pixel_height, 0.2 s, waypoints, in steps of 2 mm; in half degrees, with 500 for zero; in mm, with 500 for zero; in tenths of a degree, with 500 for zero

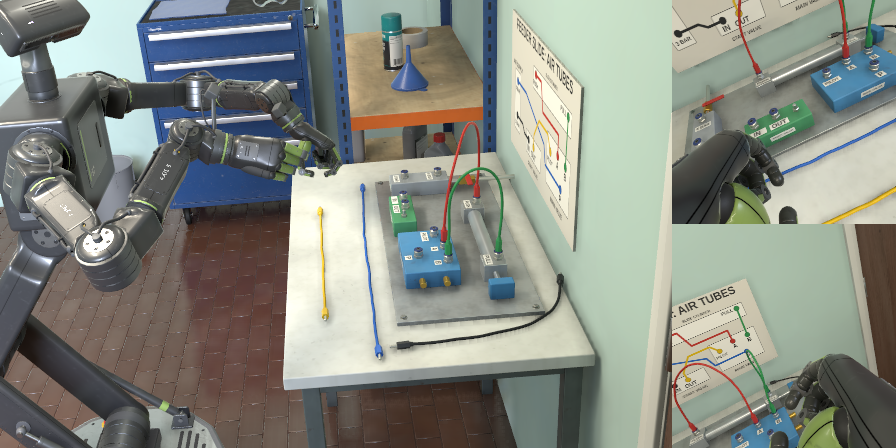R -129 657 1581, 59 52 62, 77 -12 -63, 12, tips 18 28 107, 17 66 108, 6 43 74, -10 40 66, -22 39 59. L -107 844 1892, -5 96 -29, -100 -6 -3, 11, tips 17 -29 107, 17 -65 108, 7 -43 74, -10 -40 66, -21 -39 59. Base. Camera 1802, -4 46 89, 100 8 0

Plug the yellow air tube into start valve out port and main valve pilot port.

R299176553486490508501t500500500i500501500m500500500r500500500l501500499 L317180473504501501501t500500500i500500500m500499500r500500500l499500500 B500500500
